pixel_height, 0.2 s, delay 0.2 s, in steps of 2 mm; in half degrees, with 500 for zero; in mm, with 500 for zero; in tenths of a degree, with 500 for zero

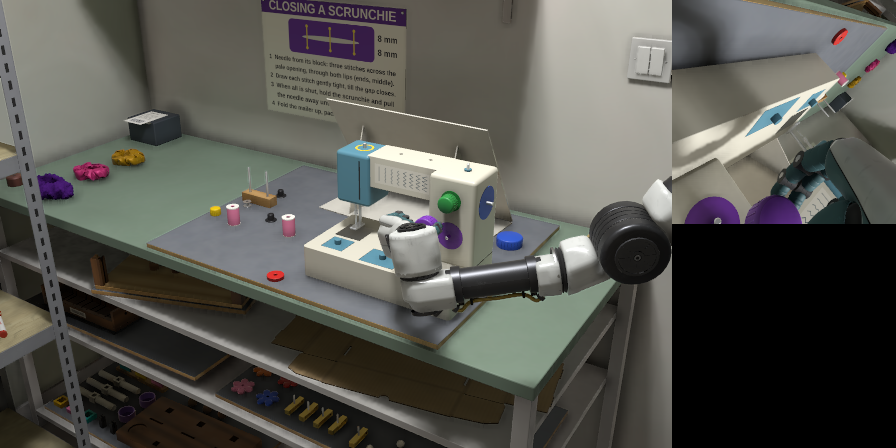R 142 595 1242, 57 6 82, -76 41 50, 37, tips 14 20 124, 24 72 125, 6 72 125, -10 43 56, -22 42 51. Base. Camera 1570, -1 42 91, 100 2 0

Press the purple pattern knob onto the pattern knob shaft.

R433247471499500488485t504528492i498484496m500486495r500499500l500500500 B500500500
